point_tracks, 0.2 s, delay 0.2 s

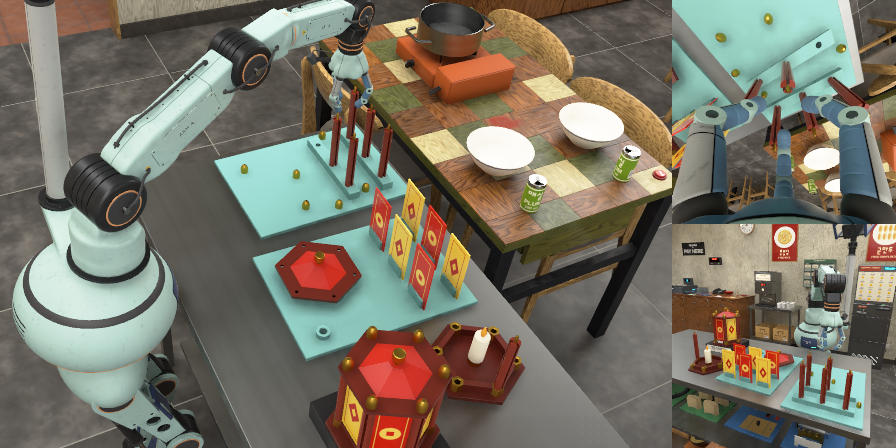R 24 -308 1949, -7 72 69, 54 -55 63, 46, tips 0 -31 146, 27 15 147, -27 16 147. Base. Camera 2186, 8 -72 -69
0: (348.3, 58.9, 1.866)
1: (337.2, 106.4, 1.928)
2: (351.4, 94.4, 1.970)
3: (0.000, -0.031, 0.146)
4: (0.027, 0.015, 0.147)
5: (-0.027, 0.016, 0.147)
base: (0.000, 0.000, 0.000)

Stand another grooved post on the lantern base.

0: (341.4, 62.9, 1.882)
1: (330.7, 109.9, 1.944)
2: (344.8, 97.9, 1.986)
